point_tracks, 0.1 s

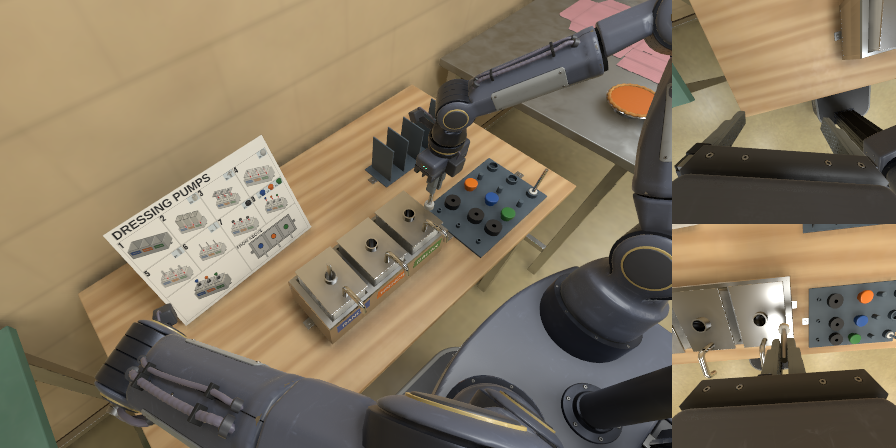R 222 -86 845, 5 55 83, 76 -56 32, 9. L -178 263 560, 5 55 83, 94 -31 15, 110. Base. Camera 906, -5 -55 -83
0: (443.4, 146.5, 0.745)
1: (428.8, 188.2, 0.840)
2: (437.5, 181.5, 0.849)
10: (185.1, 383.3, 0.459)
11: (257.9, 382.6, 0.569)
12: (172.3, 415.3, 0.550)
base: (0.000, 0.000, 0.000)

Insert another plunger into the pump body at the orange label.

0: (419.4, 155.9, 0.713)
1: (408.3, 197.0, 0.810)
2: (414.7, 192.1, 0.816)
10: (184.9, 383.6, 0.459)
11: (257.7, 382.8, 0.569)
12: (172.1, 415.5, 0.550)
base: (0.000, 0.000, -0.001)
